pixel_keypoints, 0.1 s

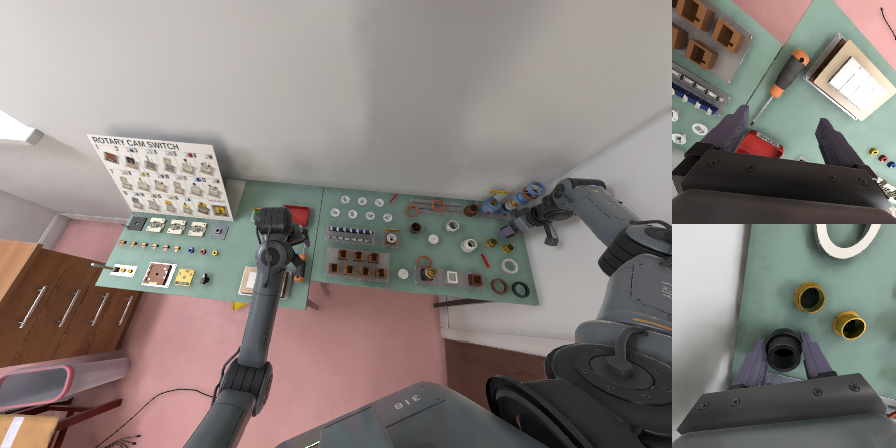R 666 28 862, 0 39 92, -93 34 -14, 46. L -144 75 723, 0 39 92, -94 31 -13, 94. Base. Camera 821, 0 -39 -92

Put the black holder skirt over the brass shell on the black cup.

R698489486677505487666512489 B500500500
